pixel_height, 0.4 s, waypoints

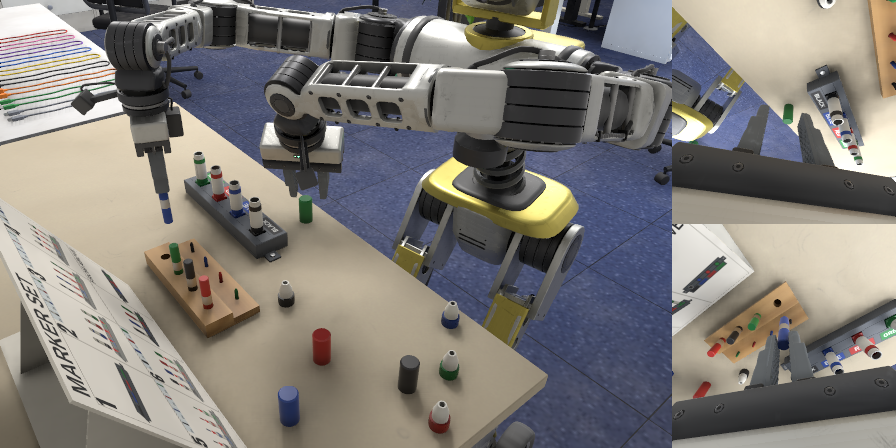R -268 438 741, 0 100 0, -31 0 95, 13. L -39 446 734, 4 92 38, -99 0 11, 35. Base. Camera 601, 0 57 82, 100 -1 0

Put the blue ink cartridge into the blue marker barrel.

R227133192500500500494 L308188155 B500500500
